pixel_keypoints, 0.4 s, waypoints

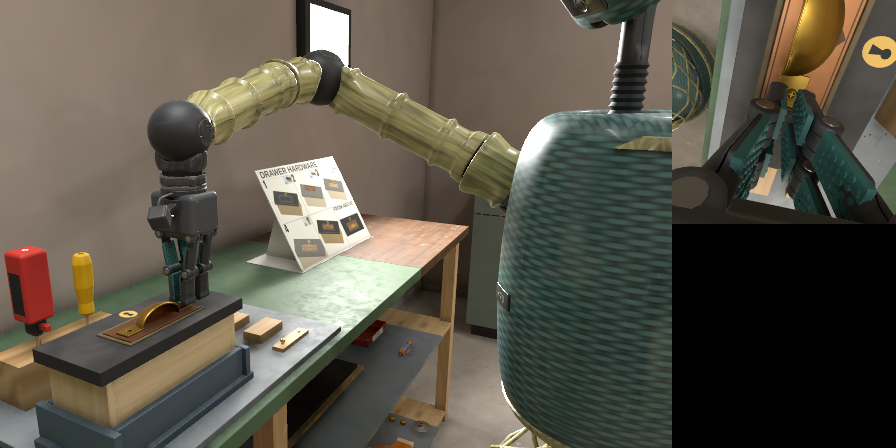R -218 96 767, -1 97 23, -88 -12 45, 8. Base. Camera 1257, 1 -97 -24

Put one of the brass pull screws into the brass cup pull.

R350480501365600497345593504 B500500500
